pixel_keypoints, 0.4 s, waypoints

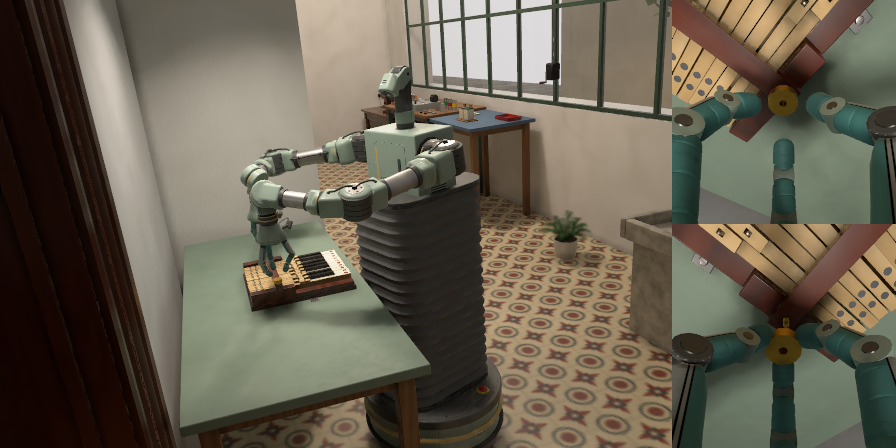R -249 67 1976, 12 94 31, -91 23 -34, 20, tips 0 -18 145, 15 10 145, -16 9 145. L -185 138 1726, 12 94 32, 99 -8 -13, 39, tips 0 28 147, 24 -14 147, -24 -14 147. Base. Camera 771, -12 -94 -31

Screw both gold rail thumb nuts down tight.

R424480499433526498426529500t500520489i475484483m525486484 L434511500450564500429566501i500500500m500500500 B500500500
